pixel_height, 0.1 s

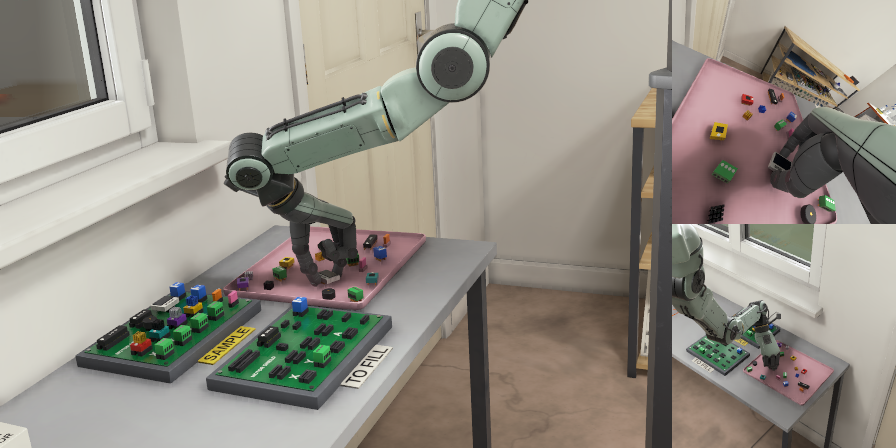R -66 552 1386, 2 100 2, 82 -2 57, 12, tips 19 35 149, 20 80 150, 8 52 89, -13 48 79. Camera 576, -3 32 95, 100 9 0

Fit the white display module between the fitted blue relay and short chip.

R325271023500500500488t501507498i501493498m500500497r500500497
